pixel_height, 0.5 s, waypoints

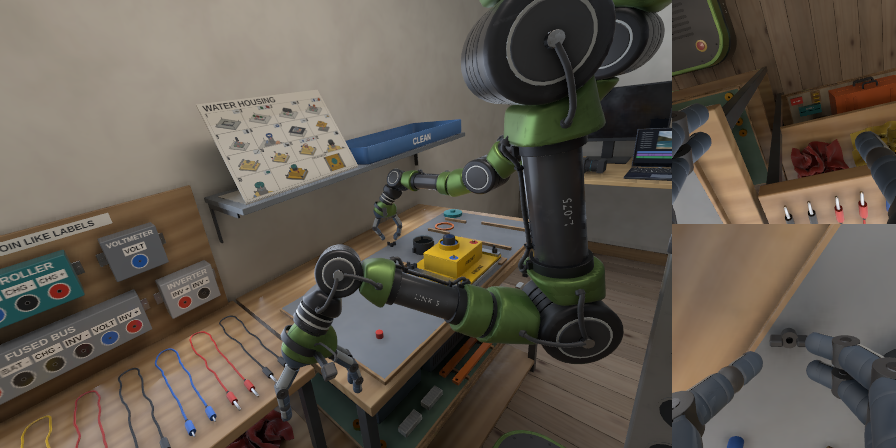R 136 525 1188, 4 100 -1, 99 -4 -15, 32, tips 0 -25 145, 12 24 147, -12 24 146. L -98 462 409, 0 100 -1, -92 -1 -38, 109, tips 0 64 146, 12 -63 147, -12 -63 147. Base. Camera 586, -5 35 94, 99 16 0

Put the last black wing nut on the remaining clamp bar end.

R388236057500504500514t500493500i500507500m500507500 L321395124500500500501t500500500i500500501m500500500 B500500500
